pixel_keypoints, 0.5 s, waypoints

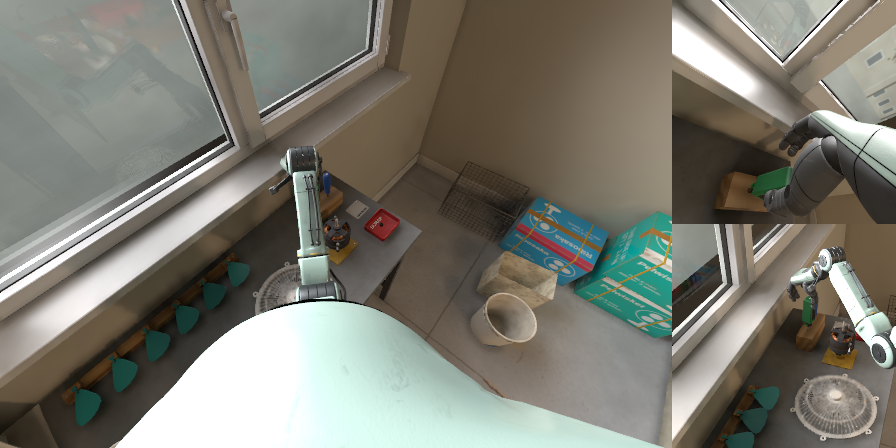R -122 -134 925, 15 44 88, -47 -75 46, 68, tips 19 13 148, 31 100 150, 8 99 150, -13 48 80. Base. Head -8 56. Camera 934, 0 -56 -83

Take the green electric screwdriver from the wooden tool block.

R471403567482452554468430552t500500500i500500500m500500500r500500500 B500500500 E499500
